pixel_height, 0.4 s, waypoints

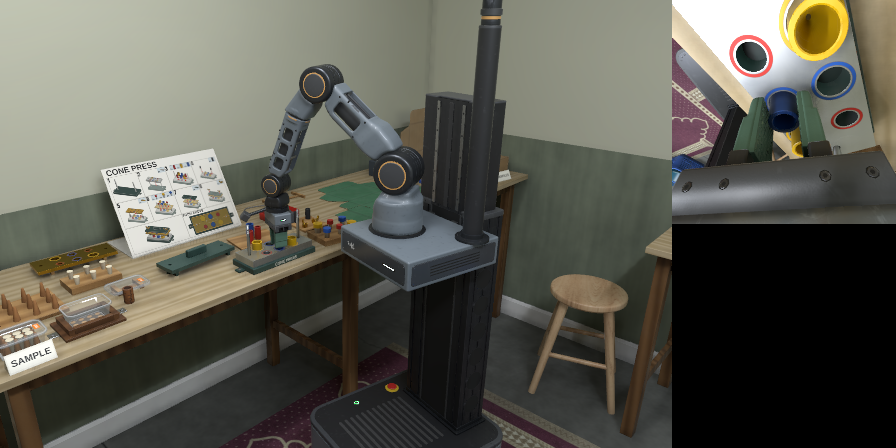R -182 667 1611, 0 100 0, -45 0 89, 26. Base. Camera 733, 0 35 94, 100 1 0

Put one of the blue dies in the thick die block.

R278241062500500500515 B501500500
